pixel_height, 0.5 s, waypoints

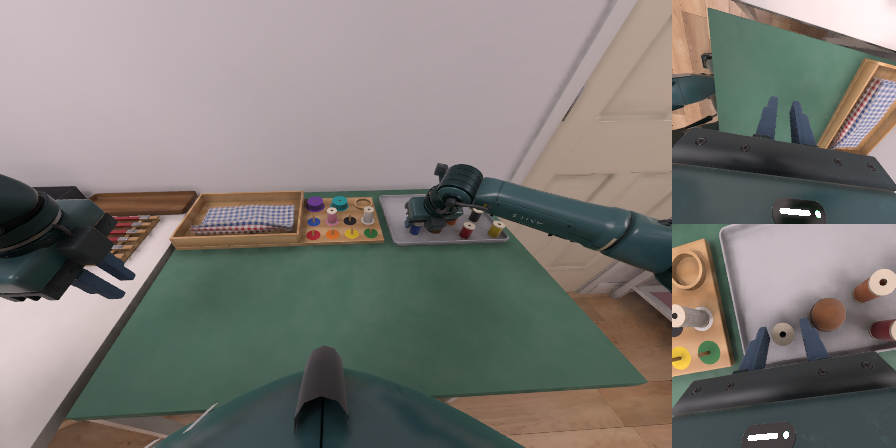R 220 398 453, -2 87 50, 100 -1 5, 42. L -324 286 190, -1 99 15, -4 -15 99, 18. Base. Camera 438, 0 66 75, 100 0 0

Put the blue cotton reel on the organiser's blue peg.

R416223035500500500497 B500500500
